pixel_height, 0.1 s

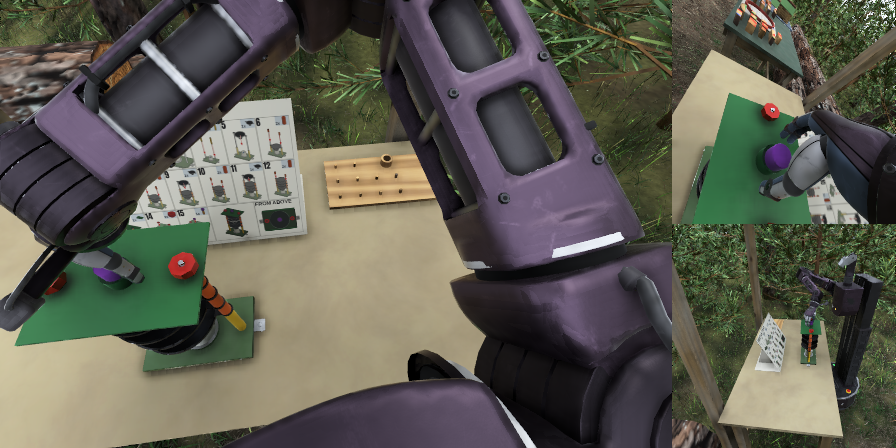R -264 327 157, 0 100 0, -92 0 39, 61, tips 13 3 104, 20 75 105, 5 76 105, -8 33 55, -18 32 49. Base. Camera 630, 0 84 55, 100 0 0

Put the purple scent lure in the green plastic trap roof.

R108262307500500500501t500500500i500501500m500500500r500500500l500501501 B500500500
